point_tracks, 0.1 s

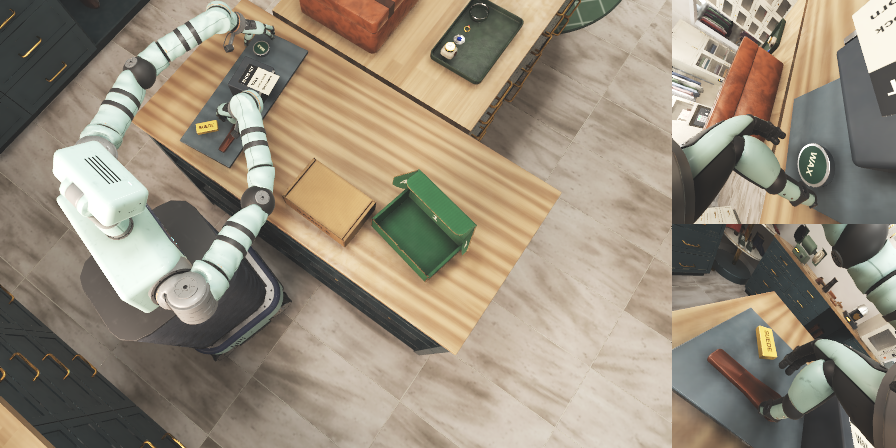R -333 -324 1538, 4 28 96, -84 -51 18, 49, tips 13 8 105, 18 70 105, 4 70 105. L -259 -620 1620, -2 8 100, -96 28 -4, 76, tips 13 5 104, 18 -84 105, 3 -84 105. Base. Camera 1444, -4 -28 -96
0: (220.9, 102.2, 1.423)
1: (239.5, 126.8, 1.532)
2: (222.2, 116.5, 1.544)
3: (0.013, 0.008, 0.105)
4: (0.018, 0.070, 0.105)
5: (0.004, 0.070, 0.105)
10: (252.6, 21.1, 1.500)
11: (244.3, 42.7, 1.618)
12: (271.9, 35.0, 1.621)
13: (0.013, 0.005, 0.104)
14: (0.018, -0.084, 0.105)
15: (0.003, -0.084, 0.105)
base: (0.000, 0.000, 0.000)

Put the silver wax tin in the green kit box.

0: (220.8, 102.5, 1.423)
1: (239.4, 127.0, 1.532)
2: (222.0, 116.7, 1.544)
4: (0.018, 0.071, 0.105)
10: (252.4, 21.4, 1.501)
11: (244.1, 42.9, 1.618)
12: (271.8, 35.2, 1.622)
